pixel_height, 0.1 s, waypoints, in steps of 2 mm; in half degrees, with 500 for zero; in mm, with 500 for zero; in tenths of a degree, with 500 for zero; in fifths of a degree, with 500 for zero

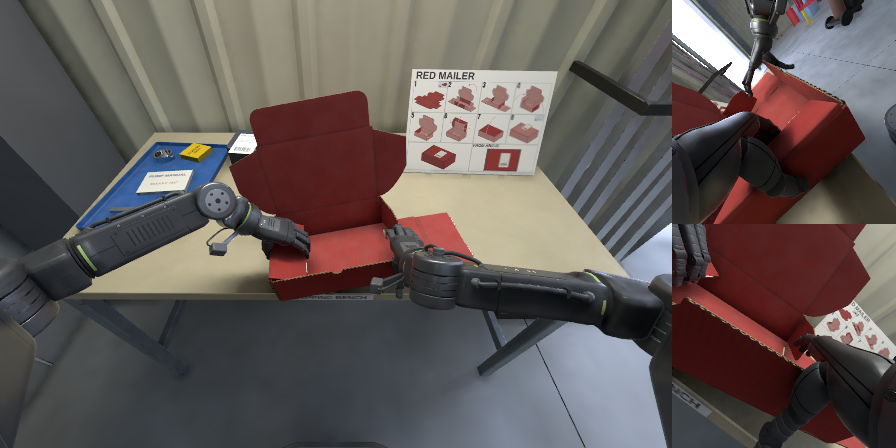R 123 494 340, -1 98 21, -3 -21 98, 81, tips 13 -31 89, 18 110 90, 3 110 91, -10 111 88, -26 104 71. L -107 506 369, 12 99 2, -99 12 -5, 59, tips 16 -7 105, 16 -80 104, 3 -76 105, -11 -79 102, -23 -75 91. Base. Head 0 47. Camera 1337, 0 73 68, 100 0 0

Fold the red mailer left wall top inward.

R392264419500500500500t500500500m501500500r500499500l500501499 L287256416500502499484t497465492i501522500m501505499r500503500l499500501 B500500500 E499500
